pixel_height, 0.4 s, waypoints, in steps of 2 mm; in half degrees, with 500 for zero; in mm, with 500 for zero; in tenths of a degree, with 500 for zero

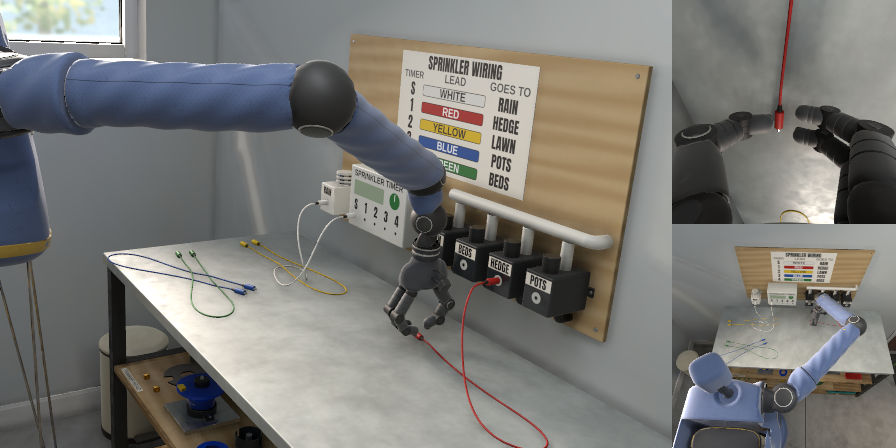R 225 673 1562, 2 99 11, -90 7 -43, 24, tips 0 -24 158, 15 22 160, -15 22 160. Base. Camera 1583, 2 27 96, 100 -6 0

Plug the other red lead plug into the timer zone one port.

R420338443500500499498t500502500i500498500m500498500 B500500500
